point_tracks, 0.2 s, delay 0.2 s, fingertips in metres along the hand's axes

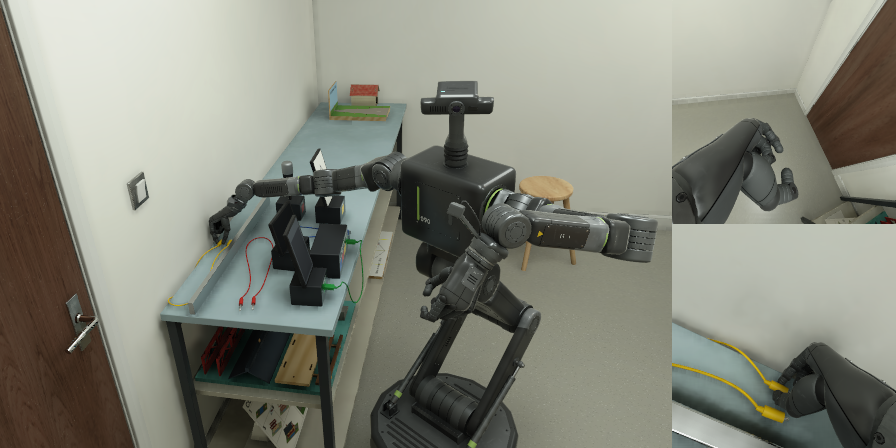R -432 62 2167, -1 97 24, -97 -7 23, 2, tips 15 34 124, 16 57 126, 7 44 70, -10 40 62, -21 39 56. L 171 157 1145, -57 45 69, 24 -71 66, 14, tips 17 -27 106, 17 -67 107, 6 -44 74, -10 -41 67, -22 -39 60. Base. Camera 1078, -5 -88 -47
0: (217.9, 208.2, 2.138)
1: (221.8, 239.8, 2.164)
2: (216.4, 239.4, 2.169)
3 thumb: (0.015, 0.034, 0.124)
4 index: (0.016, 0.057, 0.126)
5 middle: (0.007, 0.044, 0.070)
6 ring: (-0.010, 0.040, 0.062)
7 little: (-0.021, 0.039, 0.056)
10: (465.4, 279.4, 1.062)
11: (422.7, 295.9, 1.156)
12: (420.4, 309.6, 1.134)
13 thumb: (0.017, -0.027, 0.106)
14 index: (0.017, -0.067, 0.107)
15 middle: (0.006, -0.044, 0.074)
16 ring: (-0.010, -0.041, 0.067)
17 little: (-0.022, -0.039, 0.060)
base: (0.000, 0.000, 0.000)

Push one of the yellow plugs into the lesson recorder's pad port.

0: (218.4, 207.7, 2.139)
1: (221.9, 239.3, 2.167)
2: (216.9, 238.8, 2.172)
3 thumb: (0.015, 0.040, 0.123)
4 index: (0.017, 0.051, 0.124)
5 middle: (0.007, 0.044, 0.067)
6 ring: (-0.010, 0.041, 0.060)
7 little: (-0.021, 0.041, 0.054)
10: (465.3, 279.3, 1.062)
11: (422.6, 295.8, 1.156)
12: (420.3, 309.5, 1.134)
15 middle: (0.006, -0.043, 0.074)
17 little: (-0.021, -0.039, 0.060)
